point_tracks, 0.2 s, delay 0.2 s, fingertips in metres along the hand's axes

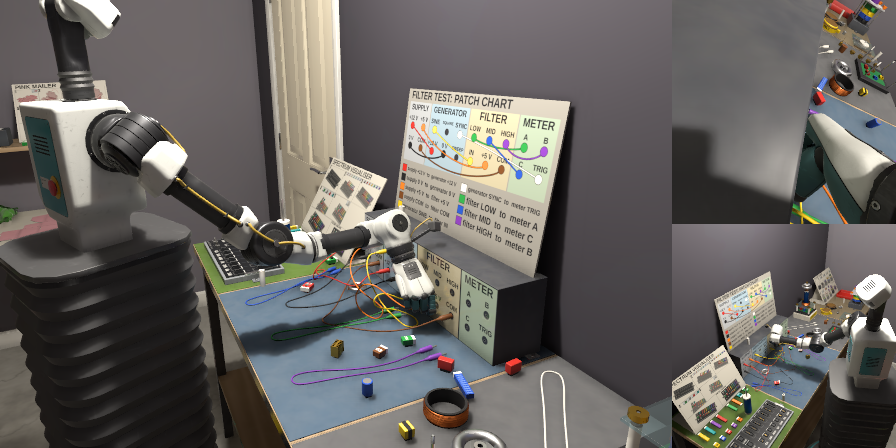R 216 212 1234, 19 84 51, 29 45 -85, 0, tips 18 35 106, 19 55 108, 6 45 62, -10 43 55, -22 42 51. Base. Camera 637, -3 -95 -32
0: (418.8, 271.1, 1.173)
1: (422.1, 307.7, 1.242)
2: (425.7, 312.6, 1.225)
3 thumb: (0.018, 0.035, 0.106)
4 index: (0.019, 0.055, 0.108)
5 middle: (0.006, 0.045, 0.062)
6 ring: (-0.010, 0.043, 0.055)
7 little: (-0.022, 0.042, 0.051)
base: (0.000, 0.000, 0.000)

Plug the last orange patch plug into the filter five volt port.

0: (422.4, 269.9, 1.177)
1: (425.6, 306.3, 1.247)
2: (429.4, 311.3, 1.229)
3 thumb: (0.022, 0.055, 0.094)
4 index: (0.023, 0.038, 0.097)
5 middle: (0.007, 0.046, 0.062)
6 ring: (-0.010, 0.044, 0.055)
7 little: (-0.022, 0.041, 0.050)
